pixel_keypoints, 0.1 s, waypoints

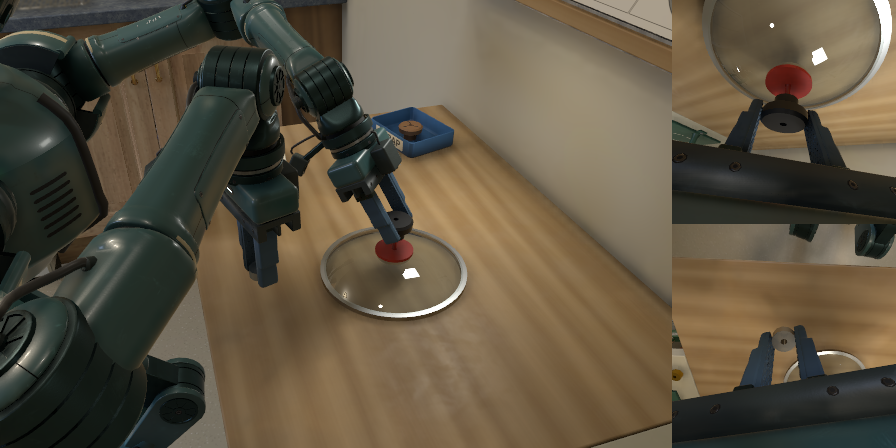R -82 46 656, 1 82 57, -54 -48 70, 24. L 83 -1 828, 47 82 32, 39 -52 76, 46. Base. Camera 551, -1 -83 -56

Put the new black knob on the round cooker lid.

R415418500432573506418549495 L519405514564499508552532518 B500500500
